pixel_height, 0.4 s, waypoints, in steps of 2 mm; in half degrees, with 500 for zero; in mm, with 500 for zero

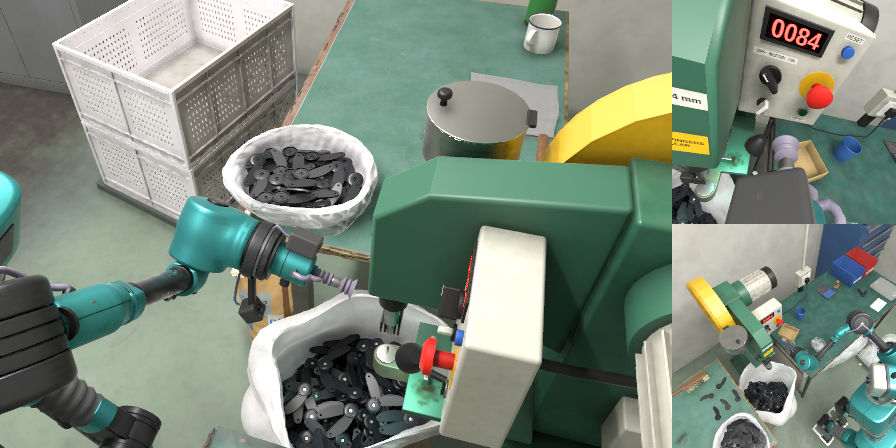R 22 563 426, 92 23 -31, -16 -51 -85, 40. Camera 1644, 0 73 68, 100 0 0

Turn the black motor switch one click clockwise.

R392300539485492477500
